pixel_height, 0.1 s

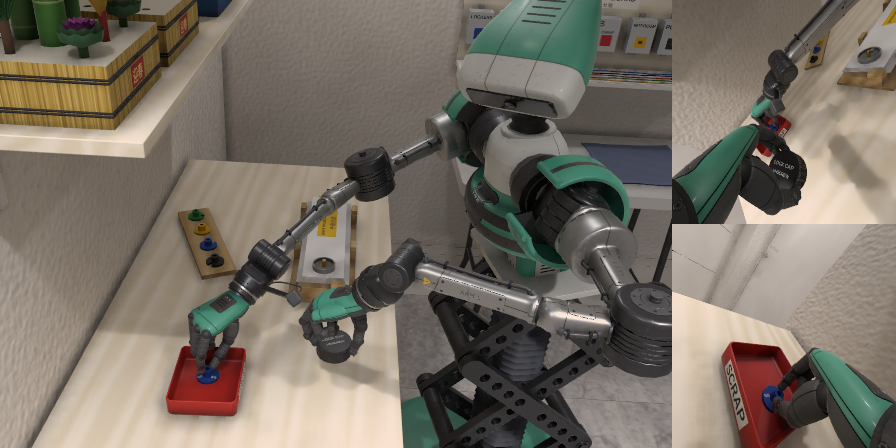R -197 835 890, -22 95 -22, -68 -31 -66, 4, tips 15 33 124, 15 59 127, 6 45 63, -10 43 56, -22 42 51. L 30 731 846, -1 100 0, 90 1 -43, 49, tips 15 -14 124, 24 -78 125, 6 -80 126, -10 -43 55, -22 -42 50. Base. Camera 864, 2 51 86, 100 -4 0

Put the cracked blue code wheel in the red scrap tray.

R207368019500500500496t501502500i501496499m500500500r500500500l500500500 L334341133500500500485t502468492i498515497m500518495r500501500l500500500 B500500500
